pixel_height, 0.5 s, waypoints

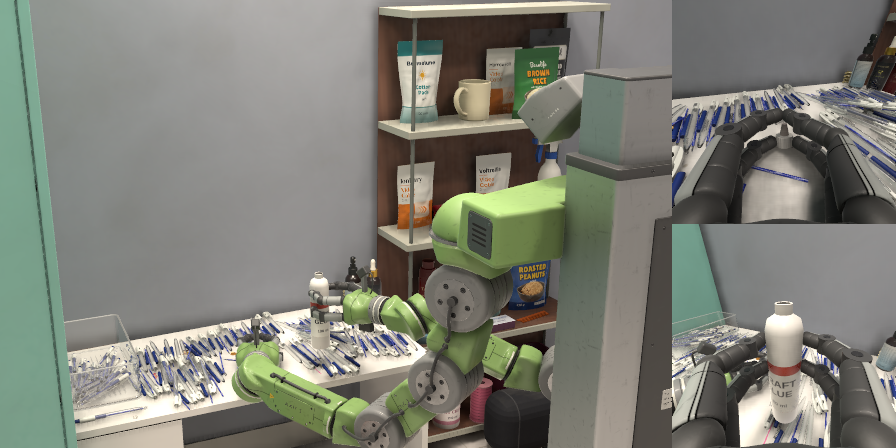R -36 707 1756, -76 9 64, 64 -1 77, 34, tips 19 -24 146, 18 26 146, -18 25 146, -18 -24 146. L -182 836 1799, -5 16 99, 100 0 5, 0, tips 18 5 146, 18 -8 146, -18 -15 146, -18 17 147. Camera 867, 0 29 96, 100 1 0

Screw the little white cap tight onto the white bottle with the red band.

R321297160500500500485t500534484i499452472m499453472r499545474 L259344029500500500506t500509500i500494500m500499499r500500499
